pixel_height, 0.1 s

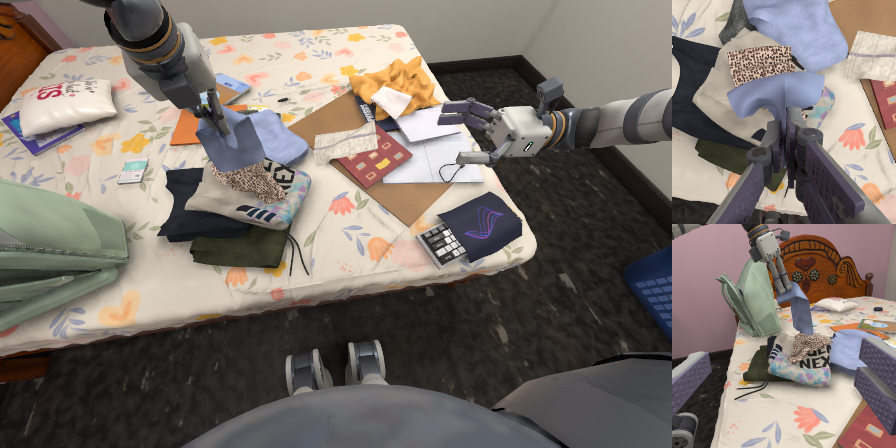R 206 288 337, -100 7 3, 4 10 99, 120. L -215 271 353, -5 94 34, 94 -7 33, 3. Camera 592, 0 89 46, 100 0 0

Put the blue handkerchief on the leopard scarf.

L222130291500500500503
